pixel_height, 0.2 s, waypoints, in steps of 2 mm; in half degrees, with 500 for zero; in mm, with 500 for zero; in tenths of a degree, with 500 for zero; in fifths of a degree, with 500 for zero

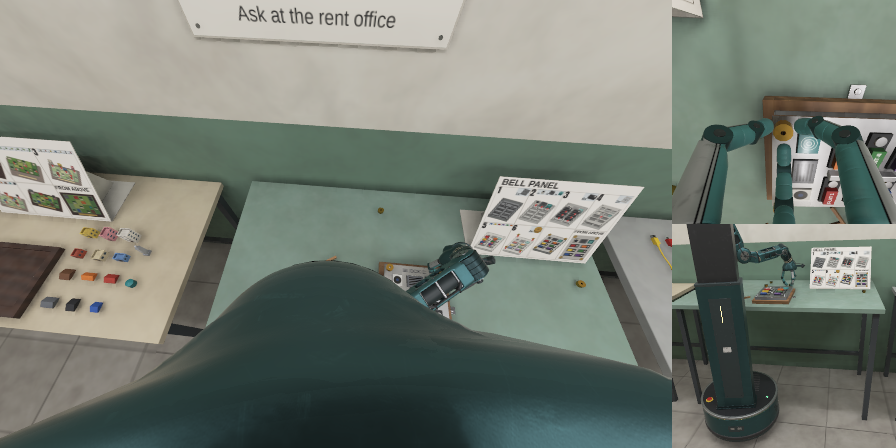R 355 792 241, -1 100 -1, -55 -1 -84, 30, tips 0 -23 152, 20 11 152, -20 12 152. Base. Head -7 62. Camera 1707, 0 88 47, 100 0 0

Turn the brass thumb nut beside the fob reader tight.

R442270459500396500502t500499500i500500500m500500500 B500500500
